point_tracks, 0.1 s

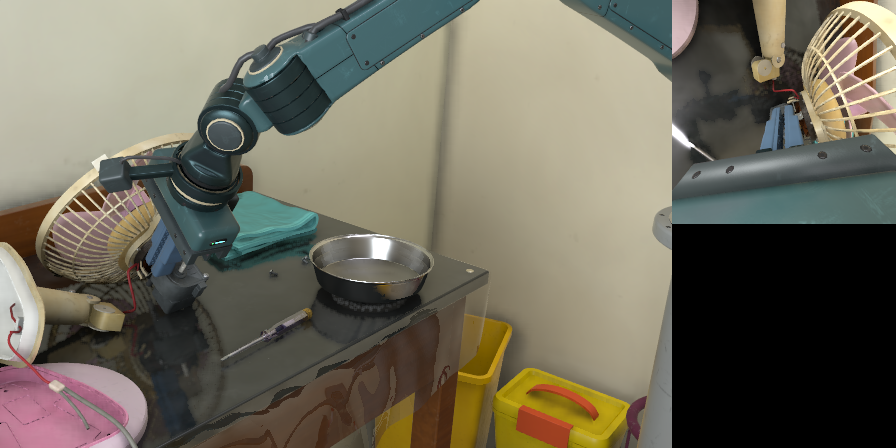R -185 38 880, -43 61 66, -49 -78 39, 5. Camera 426, 4 -94 -35
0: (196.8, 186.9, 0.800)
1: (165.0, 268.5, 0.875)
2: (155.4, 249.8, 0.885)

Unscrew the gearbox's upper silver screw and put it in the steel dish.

0: (198.7, 189.8, 0.799)
1: (169.0, 267.8, 0.878)
2: (154.8, 255.7, 0.880)
